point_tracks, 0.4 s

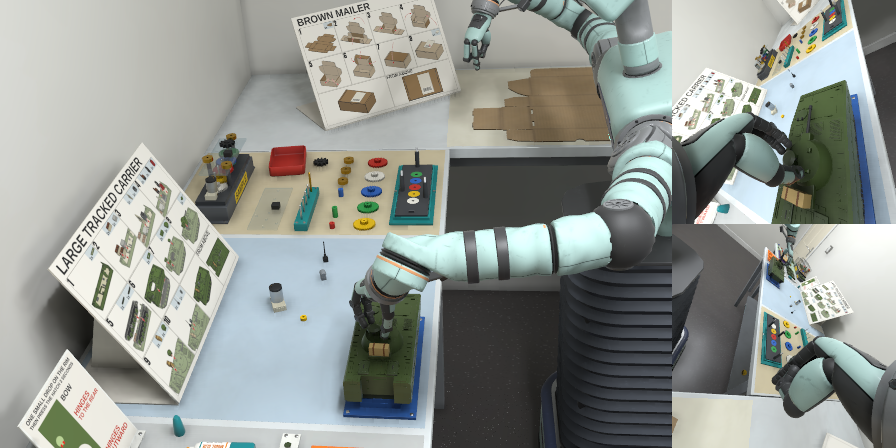R 326 -366 1933, 9 85 52, -65 44 -62, 0, tips 18 37 68, 15 40 104, 5 36 62. L 62 158 1299, 8 85 52, 57 39 -72, 28, tips 13 -19 105, 18 -59 105, 4 -59 105. Base. Camera 919, -9 -85 -52
0: (475.9, 13.9, 1.870)
1: (478.2, 63.4, 1.939)
2: (473.5, 66.2, 1.926)
3: (0.018, 0.037, 0.068)
4: (0.015, 0.040, 0.104)
5: (0.005, 0.036, 0.062)
10: (370.9, 260.9, 1.236)
11: (384.4, 332.0, 1.282)
12: (365.9, 317.3, 1.317)
13: (0.013, -0.019, 0.105)
14: (0.018, -0.059, 0.105)
15: (0.004, -0.059, 0.105)
base: (0.000, 0.000, 0.000)

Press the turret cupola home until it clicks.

0: (476.0, 13.9, 1.870)
1: (478.3, 63.3, 1.939)
2: (473.6, 66.2, 1.927)
3: (0.017, 0.037, 0.067)
4: (0.015, 0.039, 0.105)
10: (369.7, 247.2, 1.223)
11: (383.4, 319.5, 1.269)
12: (364.6, 304.9, 1.304)
15: (0.004, -0.060, 0.105)
